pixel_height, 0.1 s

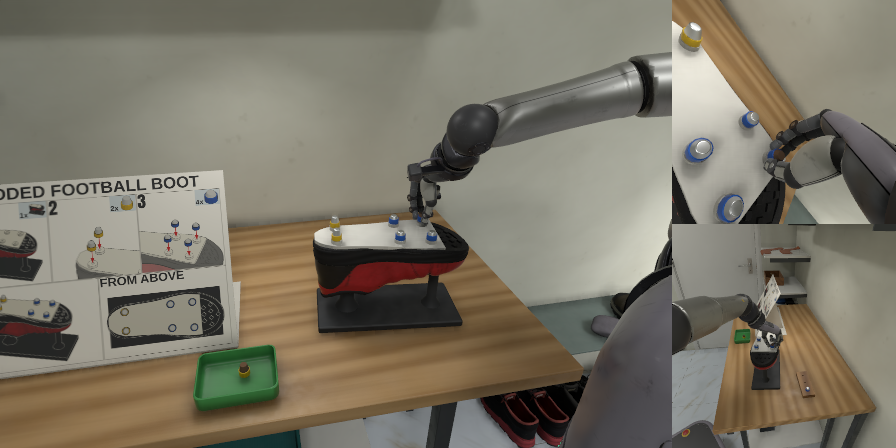R 152 326 651, 1 100 -1, -27 1 96, 10, tips 13 28 104, 20 50 105, 5 52 105, -8 35 48. Base. Camera 510, 0 47 89, 100 0 0

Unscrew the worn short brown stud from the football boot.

R422215184500438502490t499512496i499494498m500494498r500500500 B500500500
